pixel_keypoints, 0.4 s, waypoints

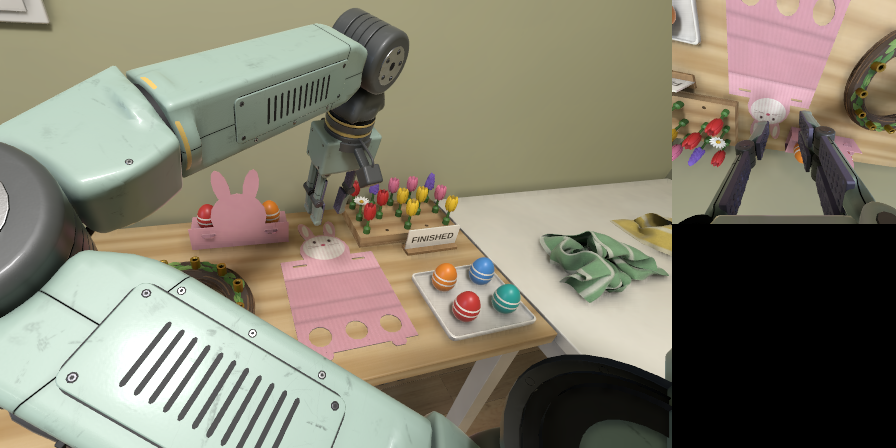R -14 -30 557, -20 65 74, -88 22 -43, 36. Camera 455, 8 -81 -58

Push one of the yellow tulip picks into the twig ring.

R576361656568440628542443645
